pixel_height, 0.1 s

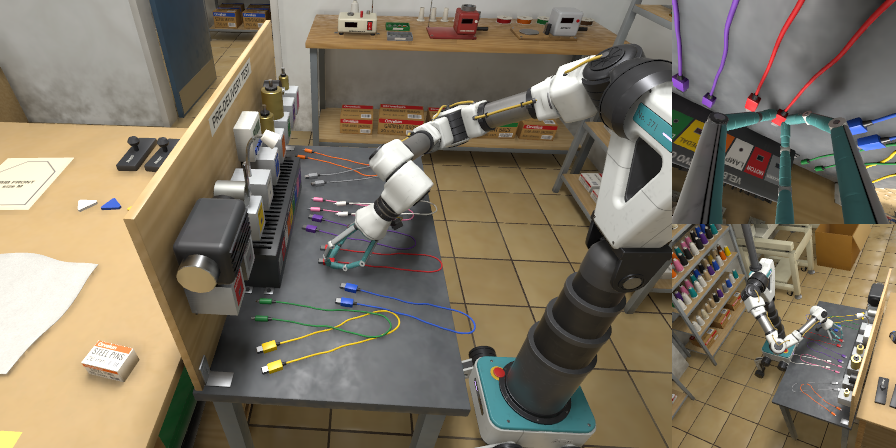R -6 728 720, -57 82 4, -7 0 -100, 9, tips 0 -18 198, 4 6 196, -5 6 197. Base. Camera 740, 0 64 77, 100 -1 0

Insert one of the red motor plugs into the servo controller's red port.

R330257026t500518494i487486492m515482491 B500500500
